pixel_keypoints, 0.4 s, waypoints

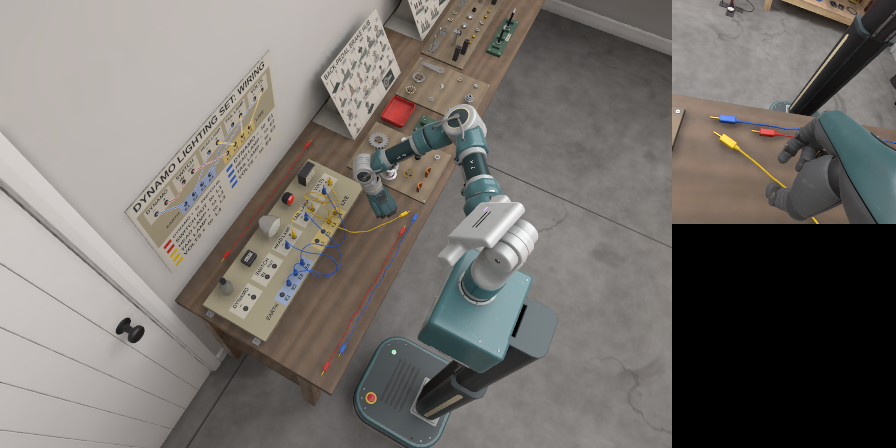R 168 -56 1621, 3 21 98, 61 77 -18, 13, tips 15 27 124, 15 67 126, 6 43 74, -10 40 66, -21 39 60. Base. Camera 1482, 2 -46 -89

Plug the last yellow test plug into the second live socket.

R558477538559474536569485533t500501500i499500499m500500499r500500500l500500500 B500500500
